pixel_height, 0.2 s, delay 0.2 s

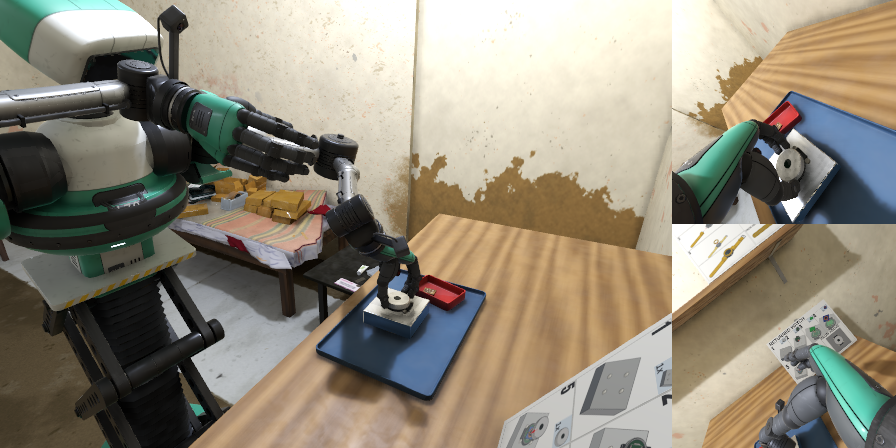R -57 103 541, 87 35 34, 34 6 -94, 96, tips 15 -12 123, 21 106 124, 4 106 125, -13 107 122, -28 104 102. L 108 447 678, 0 100 1, -80 0 -60, 46, tips 15 -16 125, 24 -77 125, 6 -77 125, -10 -40 66, -21 -39 60. Base. Camera 502, -1 39 92, 100 3 0

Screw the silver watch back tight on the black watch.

R295136399 L396295055500521501483t501491499i499505500m500505499r500500497l501499498 B500500500
